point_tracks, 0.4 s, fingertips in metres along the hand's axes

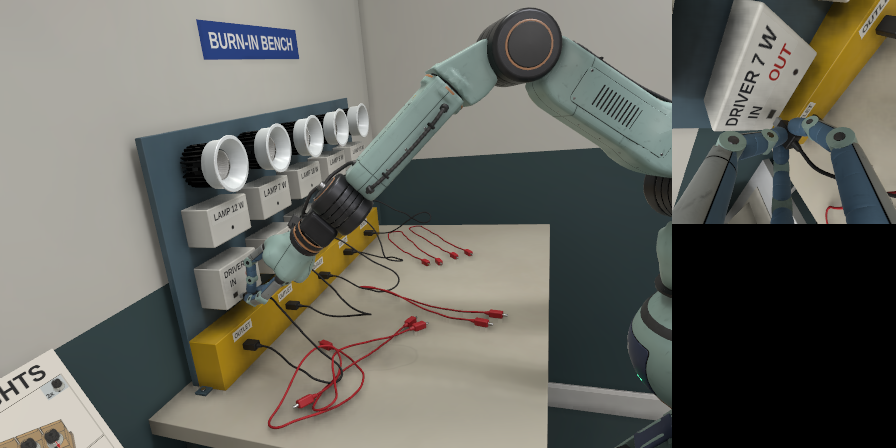R -149 121 887, -63 60 49, 67 74 -6, 8, tips 0 -4 143, 15 5 147, -15 5 146. Base. Camera 1298, -13 -95 -27
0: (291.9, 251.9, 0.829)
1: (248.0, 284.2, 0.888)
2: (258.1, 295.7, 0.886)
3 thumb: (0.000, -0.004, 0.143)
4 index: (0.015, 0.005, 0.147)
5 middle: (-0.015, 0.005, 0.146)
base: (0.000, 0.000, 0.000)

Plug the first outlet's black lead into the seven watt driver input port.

0: (285.2, 251.6, 0.835)
1: (243.4, 285.3, 0.894)
2: (250.6, 293.5, 0.893)
3 thumb: (0.000, 0.002, 0.140)
4 index: (-0.011, -0.003, 0.131)
5 middle: (0.011, -0.005, 0.131)
